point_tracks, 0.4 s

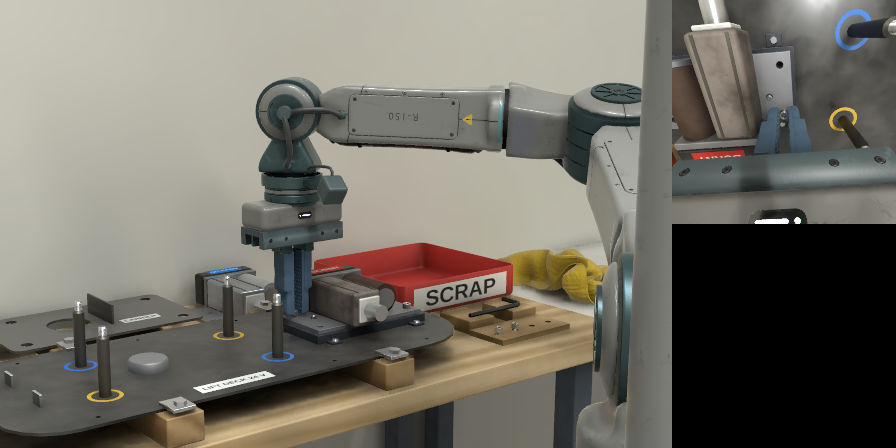R -49 91 1269, 0 98 18, -79 11 -60, 9. Camera 1192, 0 -98 -19
0: (291.3, 199.6, 1.247)
1: (302.6, 299.9, 1.278)
2: (282.0, 303.8, 1.260)

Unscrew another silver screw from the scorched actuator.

0: (291.4, 200.6, 1.246)
1: (309.7, 304.3, 1.262)
2: (275.3, 301.3, 1.275)
